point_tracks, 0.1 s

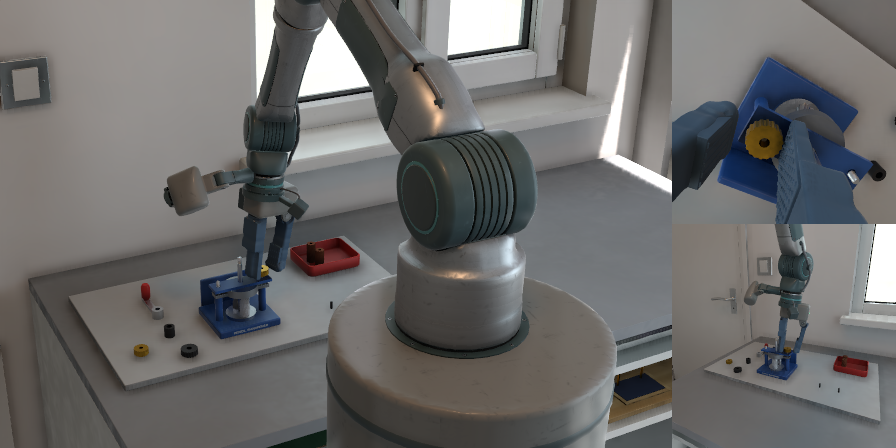R -136 77 1868, -12 93 34, -73 16 -67, 32. Base. Camera 977, 1 -90 -43
0: (261.4, 202.0, 1.827)
1: (266.7, 265.8, 1.885)
2: (242.7, 271.4, 1.851)
base: (0.000, 0.000, 0.000)

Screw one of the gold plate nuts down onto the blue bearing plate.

0: (260.4, 201.9, 1.828)
1: (263.5, 265.3, 1.888)
2: (252.3, 274.8, 1.841)
